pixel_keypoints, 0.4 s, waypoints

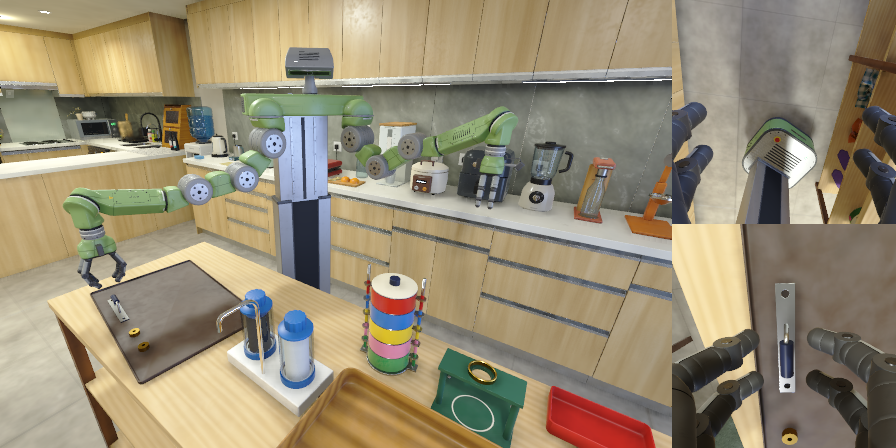R -732 176 990, -1 93 36, 69 -26 68, 34, tips 19 -25 146, 18 25 147, -18 25 147, -18 -25 147. L 516 -86 1069, -1 93 37, -48 32 -82, 115, tips 19 66 147, 18 -65 147, -18 -65 147, -18 65 147. Base. Camera 642, 1 -93 -37

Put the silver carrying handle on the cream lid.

R263536496265590500281583493t500506499i500491498m500491498r500509498 L654410500t500500500i500500500m500500500r500500500 B500500500
